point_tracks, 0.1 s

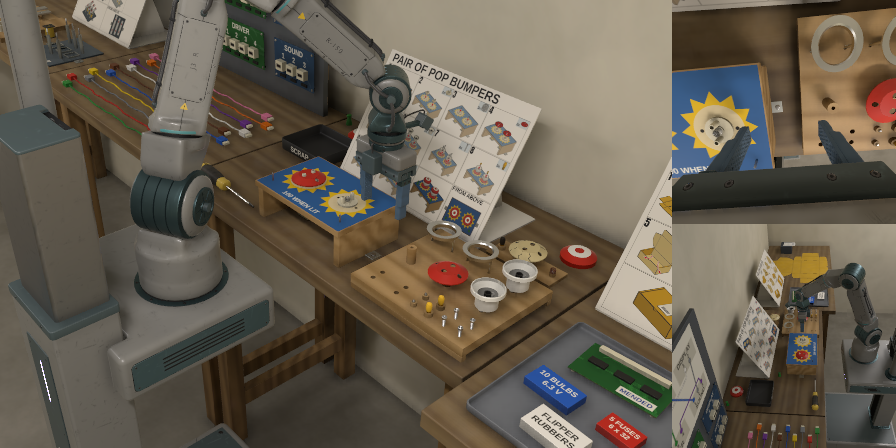R 88 -40 1434, -2 85 53, 65 41 -64, 81. Base. Camera 821, 1 -85 -53
0: (385.5, 143.3, 1.371)
1: (364.0, 191.2, 1.466)
2: (401.4, 212.4, 1.402)
base: (0.000, 0.000, 0.000)

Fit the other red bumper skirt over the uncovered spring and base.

0: (407.8, 153.5, 1.338)
1: (384.4, 202.1, 1.433)
2: (423.6, 224.1, 1.369)
